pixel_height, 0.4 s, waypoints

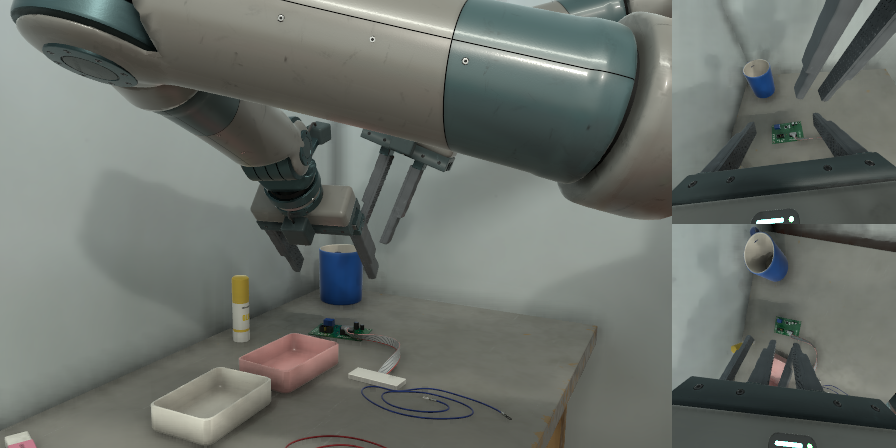R 57 163 922, -34 93 10, 87 36 -33, 30. L -3 214 914, 26 68 68, 94 0 -35, 106. Camera 329, 0 17 99, 100 0 0

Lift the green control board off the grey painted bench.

R373270103 L333306049500500500500
